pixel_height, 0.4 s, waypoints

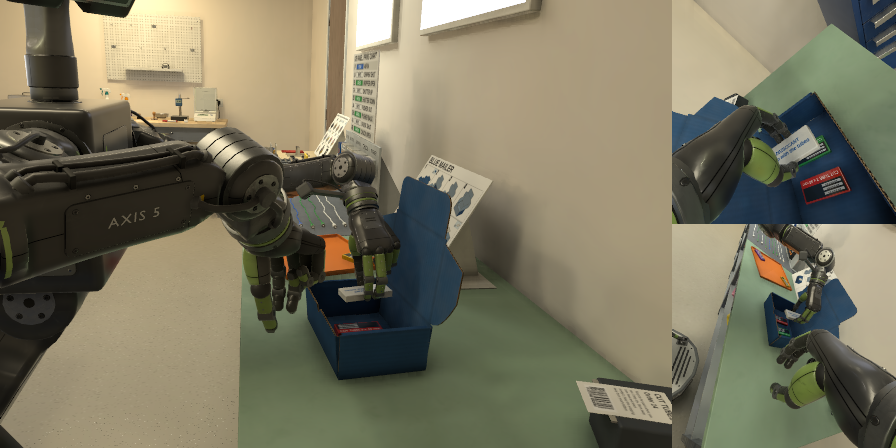R -58 265 579, 7 99 9, 25 -11 96, 30, tips 15 24 124, 23 69 125, 6 70 126, -10 40 66, -21 39 60. L 69 357 889, 6 100 -1, -31 3 95, 35, tips 15 -21 124, 24 -71 125, 6 -71 125, -10 -42 56, -22 -42 51. Base. Camera 473, 1 26 97, 100 -4 0

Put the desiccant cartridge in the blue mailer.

R277309208500500500500t500500500i501500500m500500500r500500500l501500500 L368328045500505500485t500483497i499509498m500509497r500500500l500500500 B500500500
